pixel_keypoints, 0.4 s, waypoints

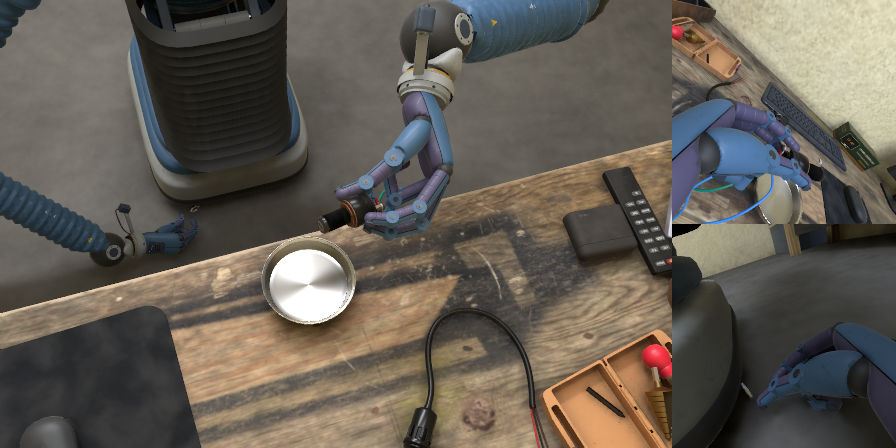R -406 -9 1815, 28 -45 85, 93 35 -12, 5, tips 17 28 144, 15 60 142, 6 35 82, -9 31 70. L 26 -25 728, -75 60 -26, -65 -76 11, 27, tips 14 -24 146, 24 -65 143, 5 -68 143, -9 -36 57. Camera 1658, 6 -46 -89

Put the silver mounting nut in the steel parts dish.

R331526507349492507355496507t498495498i500500500m500500501r500500500 L602370500513448499533481501t503467496i498515495m500523489r500500500
